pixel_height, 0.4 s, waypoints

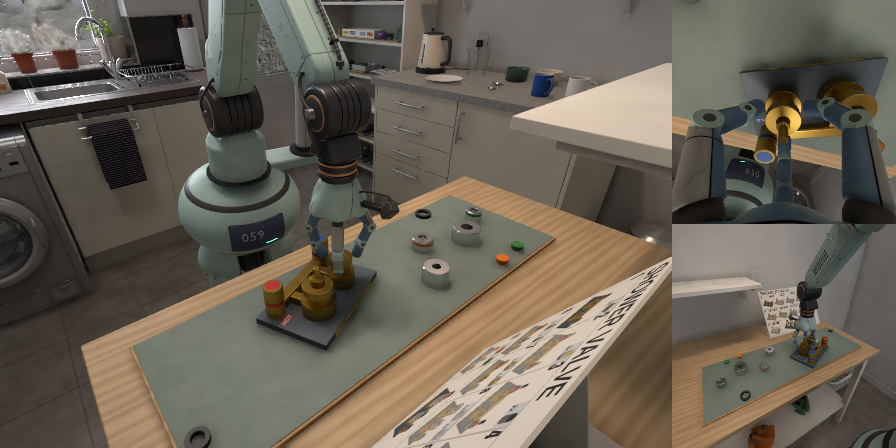R -3 388 543, 0 100 0, -89 0 -46, 50, tips 0 -33 146, 29 17 146, -28 17 146. Base. Camera 469, -1 51 86, 100 2 0

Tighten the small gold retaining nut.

R339255081500390500501t500500500i499501500m499500500 B500500500
